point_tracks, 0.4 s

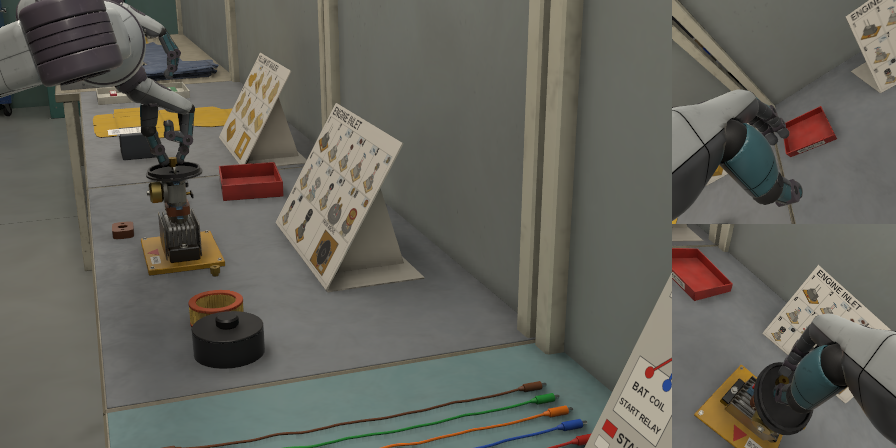R -332 -137 1790, 3 95 30, 89 -16 42, 2, tips 22 43 153, 24 76 155, 9 55 79. L -450 -366 2143, 3 95 32, -95 12 -28, 70, tips 21 -13 153, 34 -103 155, 9 -103 154. Base. Camera 628, -3 -95 -31
0: (165.3, 95.7, 1.754)
1: (164.9, 155.8, 1.785)
2: (175.8, 154.4, 1.794)
3: (0.022, 0.043, 0.153)
4: (0.024, 0.076, 0.155)
5: (0.009, 0.055, 0.079)
10: (143.5, 20.5, 2.105)
11: (129.4, 72.7, 2.130)
12: (167.1, 69.9, 2.156)
13: (0.021, -0.013, 0.153)
14: (0.034, -0.103, 0.155)
15: (0.009, -0.103, 0.154)
base: (0.000, 0.000, 0.000)

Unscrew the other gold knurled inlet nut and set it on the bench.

0: (165.9, 95.5, 1.752)
1: (167.6, 155.9, 1.781)
2: (173.8, 153.6, 1.798)
3: (0.024, 0.059, 0.148)
4: (0.027, 0.059, 0.149)
10: (143.4, 20.6, 2.106)
11: (129.1, 72.7, 2.131)
12: (167.0, 69.9, 2.157)
13: (0.022, -0.012, 0.153)
